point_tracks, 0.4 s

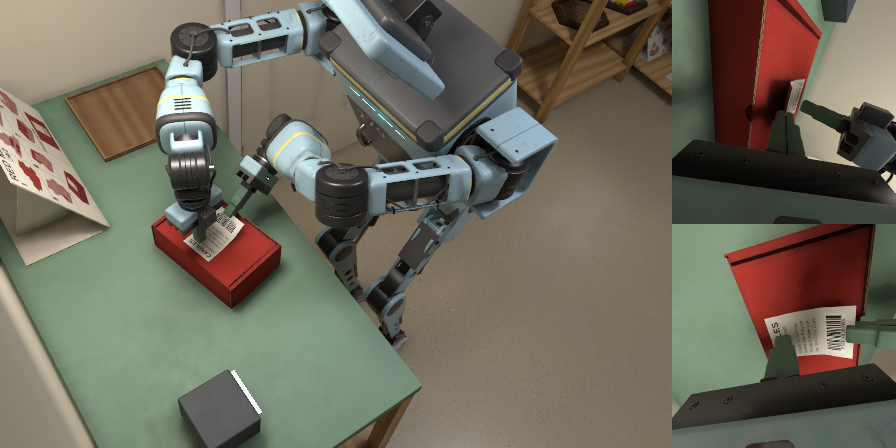R -288 25 1419, -7 60 80, 64 -59 50, 0. L -229 -27 1464, -59 81 -1, -24 -18 -95, 0. Base. Camera 2128, 11 -57 -81
0: (193.1, 199.0, 1.324)
1: (195.1, 237.7, 1.414)
2: (202.1, 232.0, 1.424)
10: (262.3, 166.3, 1.465)
11: (228.0, 209.9, 1.455)
12: (231.6, 211.7, 1.474)
base: (0.000, 0.000, 0.000)

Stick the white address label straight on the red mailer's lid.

0: (197.2, 210.1, 1.345)
1: (199.0, 247.7, 1.435)
2: (205.9, 242.1, 1.445)
10: (262.9, 168.3, 1.474)
11: (228.7, 211.7, 1.463)
12: (232.3, 213.5, 1.482)
